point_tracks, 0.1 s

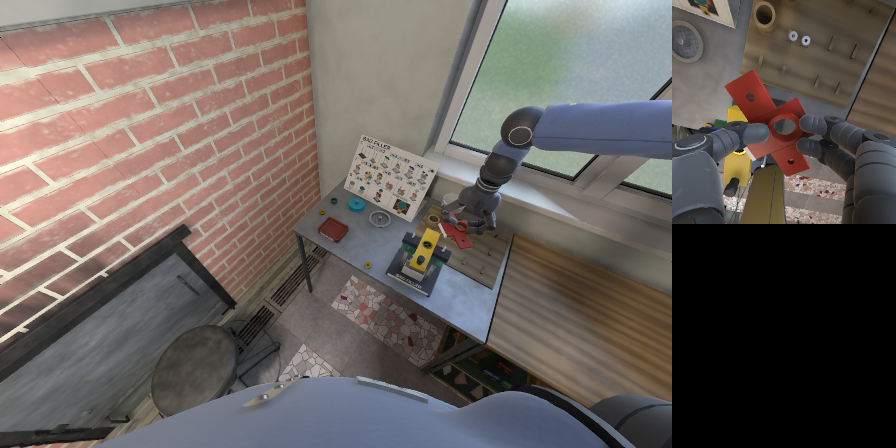R 435 8 803, 1 63 77, 91 30 -27, 33, tips 0 -29 159, 15 27 160, -15 27 160. Base. Head 2 50. Camera 1668, -1 -64 -77
0: (476.1, 200.7, 0.710)
1: (452.3, 222.8, 0.810)
2: (468.5, 227.5, 0.796)
3: (0.000, -0.029, 0.159)
4: (0.015, 0.027, 0.160)
5: (-0.015, 0.027, 0.160)
base: (0.000, 0.000, 0.000)
head: (0.036, 0.873)

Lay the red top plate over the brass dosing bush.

0: (464.7, 199.6, 0.694)
1: (443.7, 224.2, 0.789)
2: (455.4, 225.2, 0.786)
3: (0.000, -0.022, 0.156)
4: (0.015, 0.021, 0.158)
5: (-0.015, 0.021, 0.158)
